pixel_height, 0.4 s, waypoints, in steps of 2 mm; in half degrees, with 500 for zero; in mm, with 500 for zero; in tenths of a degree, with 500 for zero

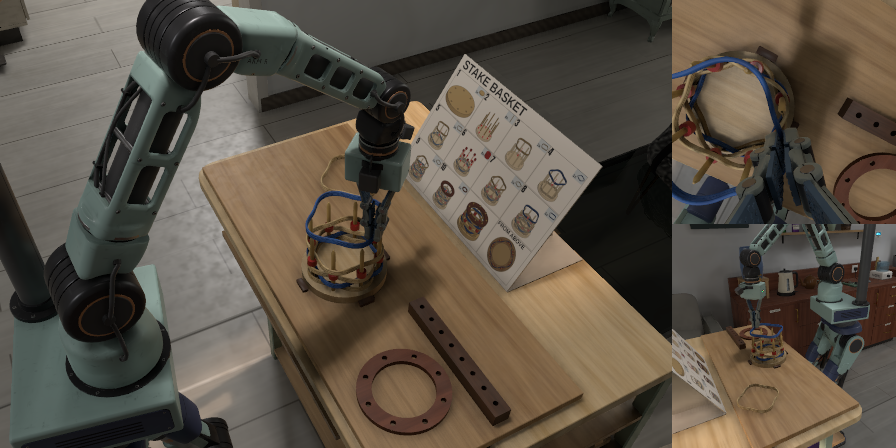R 71 867 869, 1 100 0, 94 -1 -35, 3. Base. Camera 1874, 0 70 71, 100 0 0

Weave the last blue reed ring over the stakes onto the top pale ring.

R372235495500500500497
